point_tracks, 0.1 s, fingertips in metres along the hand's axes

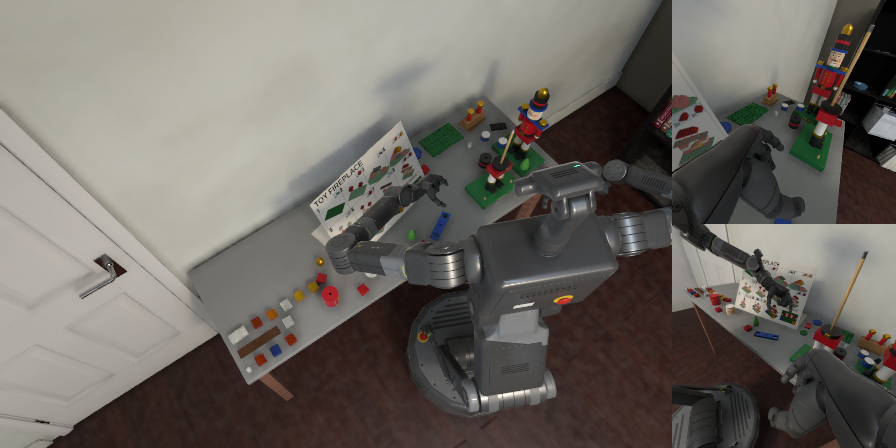R 724 -50 1651, -21 77 60, -82 -47 31, 24, tips 15 20 124, 15 74 126, 7 43 74, -10 40 66, -22 39 59. L 382 -106 1749, 77 41 49, -19 88 -43, 48, tips 15 -3 124, 15 -91 126, 7 -43 74, -10 -41 66, -22 -39 60. Base. Camera 1684, -8 -45 -89
0: (570.6, 178.2, 1.579)
1: (559.0, 210.9, 1.644)
2: (546.4, 204.8, 1.658)
3 thumb: (0.015, 0.020, 0.124)
4 index: (0.015, 0.074, 0.126)
5 middle: (0.007, 0.043, 0.074)
6 ring: (-0.010, 0.040, 0.066)
7 little: (-0.022, 0.039, 0.059)
10: (419.8, 177.5, 1.691)
11: (442.4, 201.2, 1.735)
12: (444.2, 184.6, 1.764)
13 thumb: (0.015, -0.003, 0.124)
14 index: (0.015, -0.091, 0.126)
15 middle: (0.007, -0.043, 0.074)
16 ring: (-0.010, -0.041, 0.066)
17 little: (-0.022, -0.039, 0.060)
base: (0.000, 0.000, 0.000)

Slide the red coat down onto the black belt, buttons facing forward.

0: (570.6, 178.2, 1.578)
1: (559.0, 210.9, 1.644)
2: (546.3, 204.8, 1.658)
5 middle: (0.007, 0.044, 0.073)
6 ring: (-0.010, 0.040, 0.065)
7 little: (-0.021, 0.039, 0.060)
10: (406.9, 191.4, 1.694)
11: (430.7, 214.4, 1.734)
12: (432.8, 197.5, 1.764)
17 little: (-0.021, -0.040, 0.060)
